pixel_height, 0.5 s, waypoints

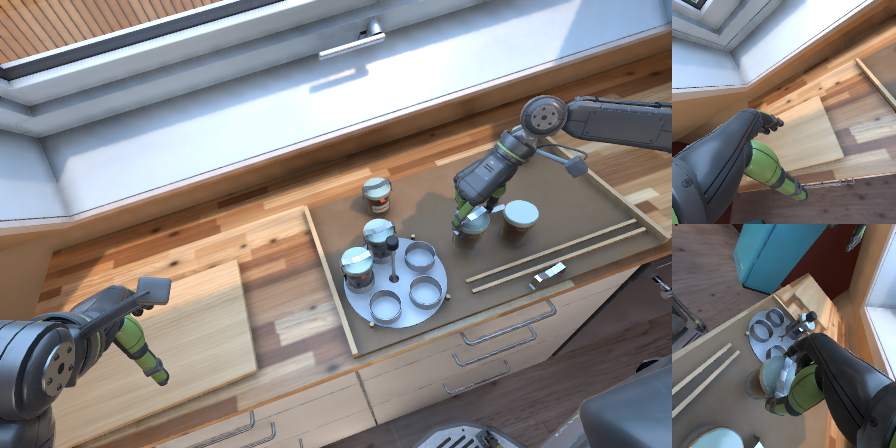R 194 583 458, -7 100 4, -89 -4 -45, 48, tips 14 5 125, 15 89 126, 7 45 63, -10 43 56, -22 42 51. L -319 414 171, 0 100 0, 53 0 -85, 96, tips 15 12 123, 21 -106 124, 4 -106 125, -13 -107 122, -28 -104 102. Base. Camera 720, -12 77 63, 99 16 0

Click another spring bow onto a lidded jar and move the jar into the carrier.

R429219157501515500485t502533496i502469497m500500501r500500500l501500500 L149338306500500500500t500500500 B500500500
